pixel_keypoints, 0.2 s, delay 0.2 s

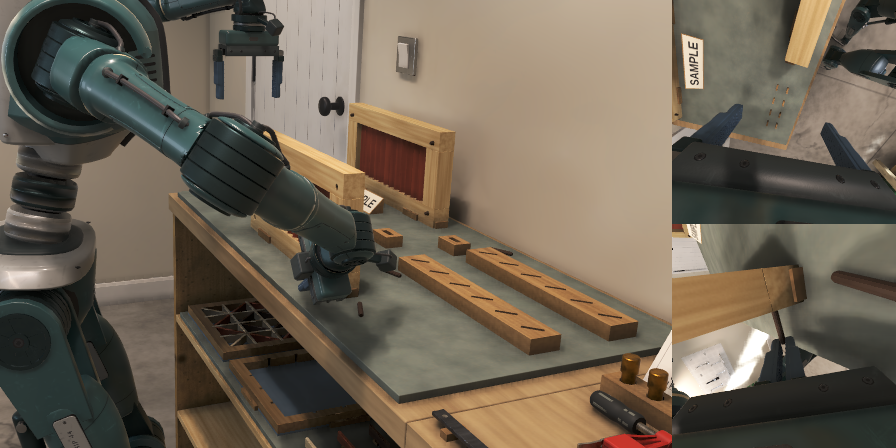R -48 88 1297, -32 33 89, 22 94 -27, 7. L -176 -265 1674, -4 96 27, -88 9 -46, 110. Base. Camera 484, 4 -96 -27

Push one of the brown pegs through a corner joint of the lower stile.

R496549501470574501472592502 L413211500 B500500500
